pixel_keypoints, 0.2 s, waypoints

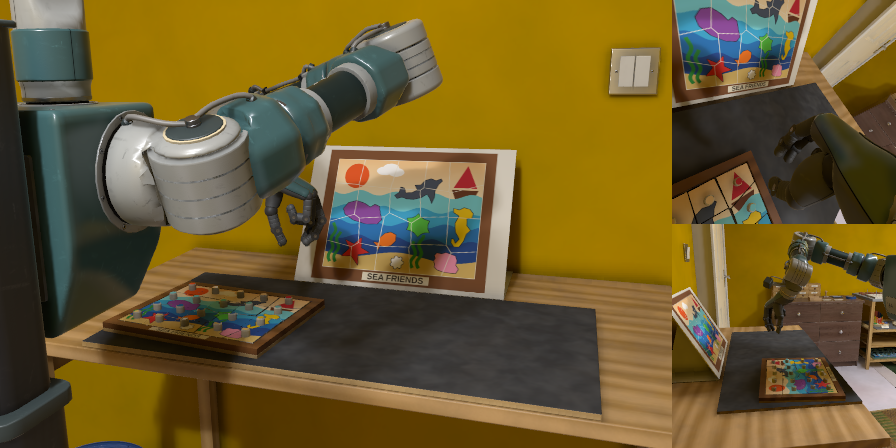R -72 23 1158, 2 97 22, 98 -6 19, 25, tips 15 27 124, 24 67 125, 6 67 125, -10 40 66, -22 39 60. Base. Camera 432, -2 -97 -23

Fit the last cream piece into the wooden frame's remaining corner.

R462392482453500482476498482t500500500i500500500m500500500r500500500l500500499 B500500500
